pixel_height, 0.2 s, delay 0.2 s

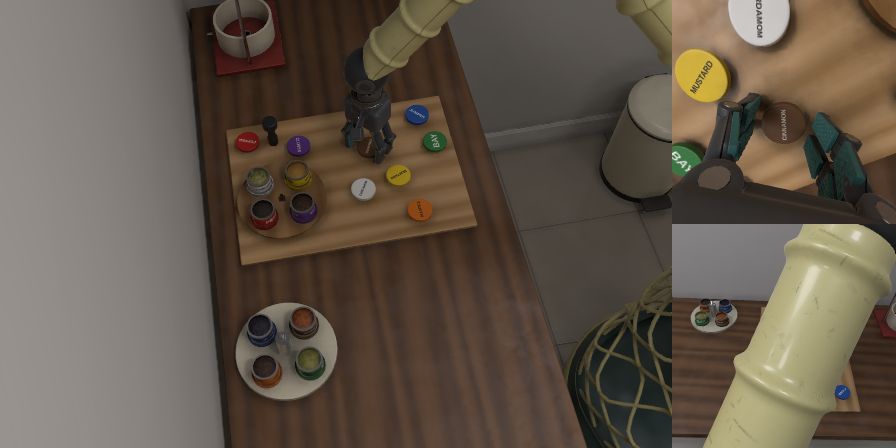R 4 1307 945, 1 100 0, -82 0 58, 64. Base. Camera 1341, -4 87 50, 100 5 0

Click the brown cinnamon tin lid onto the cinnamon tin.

R368142035500500500471 B500500500
